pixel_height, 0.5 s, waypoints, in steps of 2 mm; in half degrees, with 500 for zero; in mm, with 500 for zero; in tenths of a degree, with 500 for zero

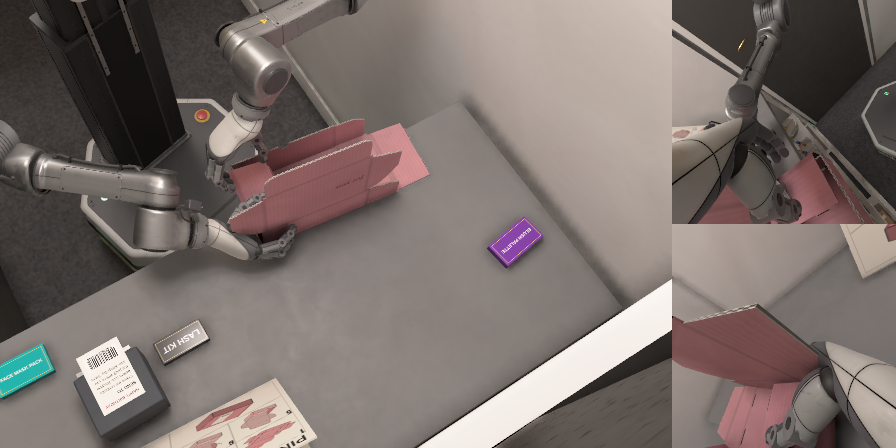R -52 1249 550, 67 24 70, 59 40 -70, 65, tips 12 10 134, 24 88 136, 6 93 135, -11 99 132. L -115 1187 620, 27 95 -12, 84 -18 51, 60, tips 12 -12 134, 25 -89 136, 7 -89 135, -12 -90 131. Base. Camera 2170, 5 92 39, 100 -5 0

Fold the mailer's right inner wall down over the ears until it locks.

R276214460500500500499t500500500i501500500m500498500r500500500 L235174480501509499501t500500500i500500500m500500500r500500500 B500500500
